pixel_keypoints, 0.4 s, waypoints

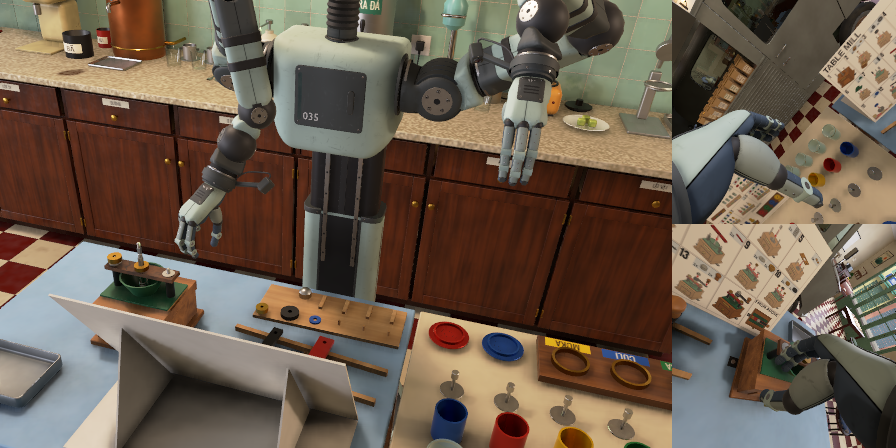R -247 41 1096, -5 85 52, -69 35 -64, 35, tips 12 16 104, 20 63 106, 5 63 105, -8 34 55. L 242 -88 832, -6 86 51, 25 -48 84, 81, tips 13 10 103, 18 -89 104, 3 -89 105, -11 -90 102. Base. Camera 776, 6 -86 -51

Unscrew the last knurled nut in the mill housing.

R339427478359515463330512496t500500500i500500500m500500500r500500500 L687281500669386500669427500 B500500500
